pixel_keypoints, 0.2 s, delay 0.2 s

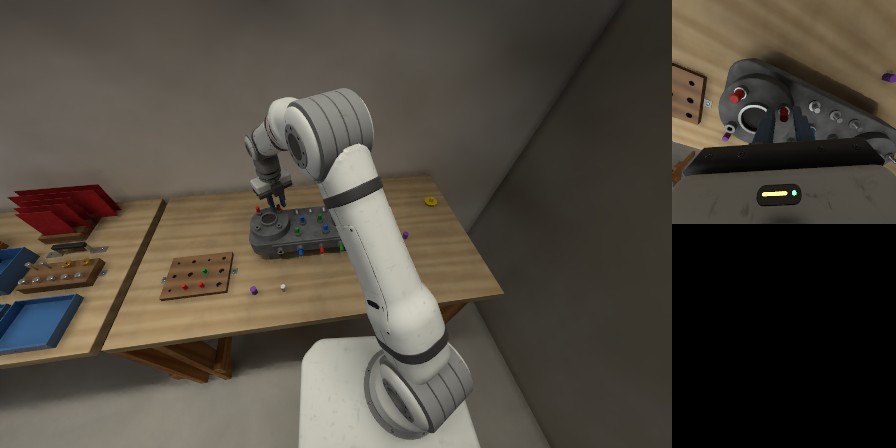R -193 -62 795, 1 65 76, 79 -47 40, 25. Base. Head -3 49. Camera 725, 0 -65 -76

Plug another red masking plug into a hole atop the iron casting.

R431419469 B500500500
